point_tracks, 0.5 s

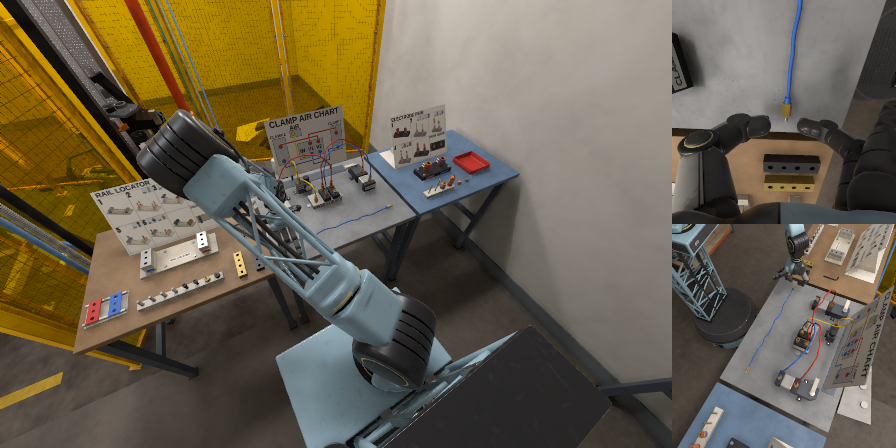R -235 54 1080, 2 64 77, 44 69 -58, 32, tips 0 -29 158, 30 124 158, 0 27 160, -30 122 160. Camera 929, 0 -64 -77
0: (278.2, 217.6, 0.988)
1: (281.7, 230.9, 1.095)
2: (285.2, 239.0, 1.065)
3: (0.000, -0.029, 0.158)
4: (0.030, 0.124, 0.158)
5: (0.000, 0.027, 0.160)
6: (-0.030, 0.122, 0.160)

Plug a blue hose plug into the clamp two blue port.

0: (278.6, 217.7, 0.992)
1: (281.8, 231.6, 1.098)
2: (285.1, 239.7, 1.066)
6: (-0.030, 0.126, 0.156)
